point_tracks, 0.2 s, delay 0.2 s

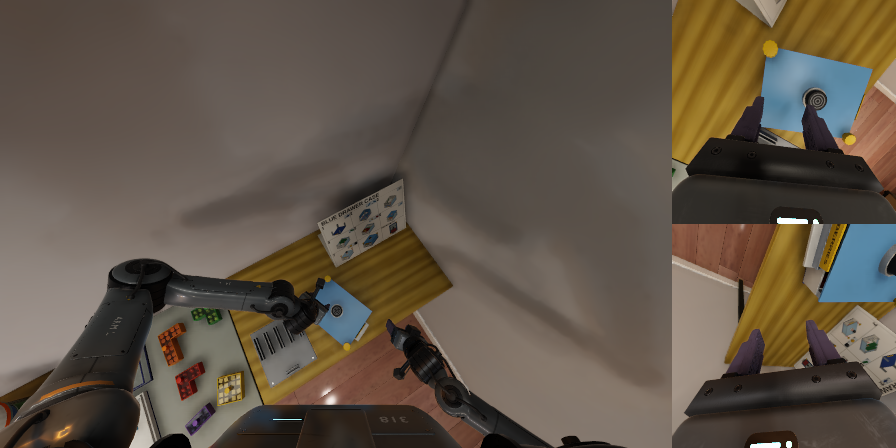R 219 364 793, -8 0 100, -93 -36 -8, 60. L -60 278 804, 18 15 97, 80 56 -23, 55. Base. Head 0 69. Camera 1845, 0 -36 -93
0: (411.5, 345.1, 0.673)
1: (407.5, 330.2, 0.796)
2: (386.8, 322.9, 0.790)
10: (308.4, 308.2, 0.687)
11: (326.5, 307.8, 0.795)
12: (310.1, 294.4, 0.812)
base: (0.000, 0.000, 0.000)
head: (0.000, 1.198)

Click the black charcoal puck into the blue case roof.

0: (411.4, 345.2, 0.673)
1: (407.5, 330.2, 0.796)
2: (386.8, 322.9, 0.790)
10: (283.1, 303.3, 0.701)
11: (307.1, 299.4, 0.808)
12: (291.5, 286.5, 0.826)
